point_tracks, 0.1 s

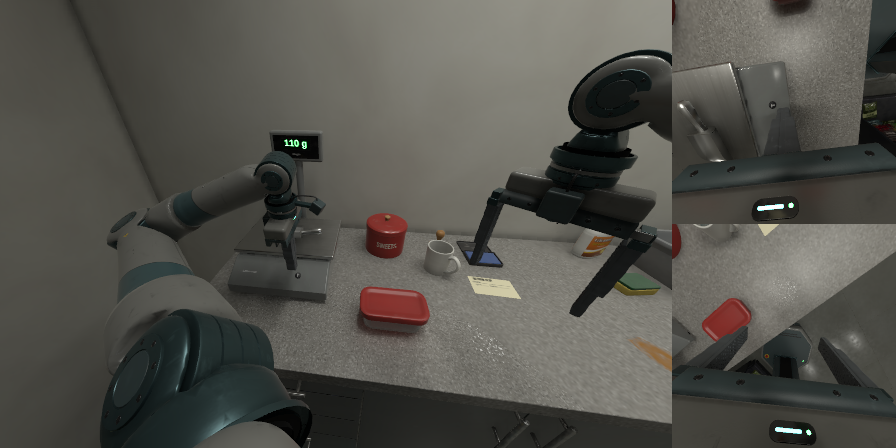R 302 88 364, 0 86 50, 61 40 -68, 128. L -117 108 597, 0 81 59, -13 58 -80, 0. Camera 529, 0 -86 -51
0: (557.5, 211.3, 0.304)
1: (473.5, 254.5, 0.415)
2: (582.9, 306.9, 0.313)
10: (284.9, 227.6, 0.526)
11: (289.9, 266.3, 0.589)
12: (292.0, 260.8, 0.605)

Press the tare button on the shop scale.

0: (557.7, 211.4, 0.303)
1: (473.6, 254.5, 0.414)
2: (583.0, 307.0, 0.313)
10: (285.2, 233.4, 0.531)
11: (290.2, 271.4, 0.592)
12: (292.3, 265.9, 0.608)
